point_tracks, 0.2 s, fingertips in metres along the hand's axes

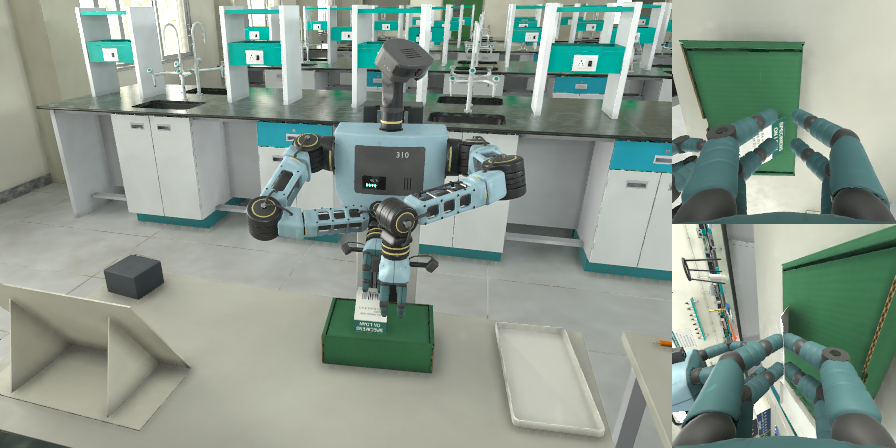R 89 158 1210, -12 80 -59, 8 60 80, 0, tips 18 -6 130, 19 5 130, -19 5 131, -19 -6 131. L 127 187 1117, 1 91 40, -15 40 -90, 13, tips 18 15 131, 19 -14 131, -19 -15 131, -19 15 131. Base. Camera 771, -1 -92 -40
0: (375.7, 247.2, 1.281)
1: (371.8, 286.1, 1.202)
2: (372.0, 290.2, 1.218)
3 thumb: (0.018, -0.006, 0.130)
4 index: (0.019, 0.005, 0.130)
5 middle: (-0.019, 0.005, 0.131)
6 ring: (-0.019, -0.006, 0.131)
10: (394.0, 259.1, 1.068)
11: (391.6, 310.9, 1.102)
12: (392.3, 302.6, 1.132)
13 thumb: (0.018, 0.015, 0.131)
14 index: (0.019, -0.014, 0.131)
15 middle: (-0.019, -0.015, 0.131)
16 ring: (-0.019, 0.015, 0.131)
base: (0.000, 0.000, 0.000)

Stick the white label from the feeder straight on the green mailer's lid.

0: (375.4, 252.0, 1.291)
1: (371.5, 292.0, 1.216)
2: (371.7, 295.7, 1.232)
3 thumb: (0.018, 0.006, 0.123)
4 index: (0.019, -0.014, 0.119)
5 middle: (-0.019, -0.015, 0.118)
6 ring: (-0.019, 0.016, 0.118)
10: (373.3, 267.0, 1.097)
11: (371.6, 317.3, 1.130)
12: (372.8, 309.0, 1.161)
14 index: (0.019, -0.015, 0.131)
